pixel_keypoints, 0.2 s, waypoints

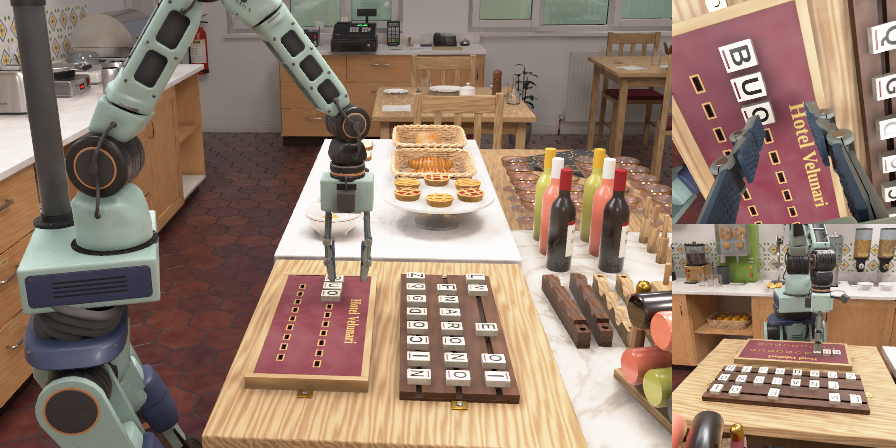R 22 84 1453, 1 95 32, 100 2 -7, 47. Base. Camera 629, -1 -95 -33

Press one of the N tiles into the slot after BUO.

R577476490557566490592567490
